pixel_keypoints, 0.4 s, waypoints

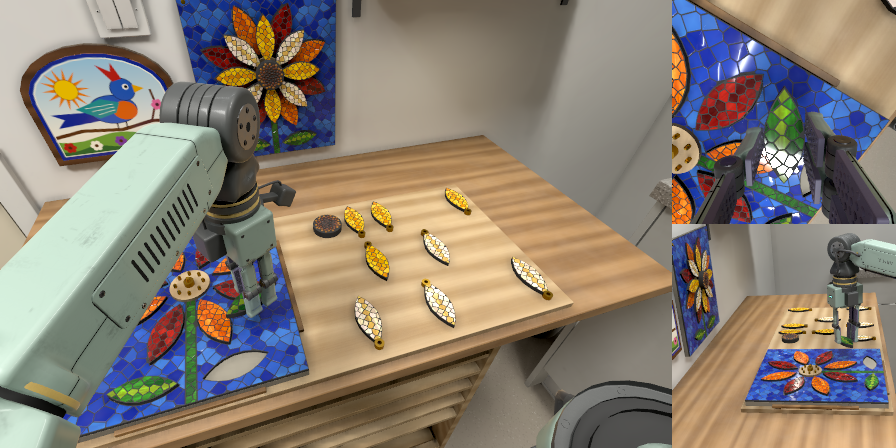R -118 91 495, -1 76 65, 73 46 -51, 33. Base. Camera 485, 1 -76 -65

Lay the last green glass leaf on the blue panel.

R378563401392639422404680409 B500500500
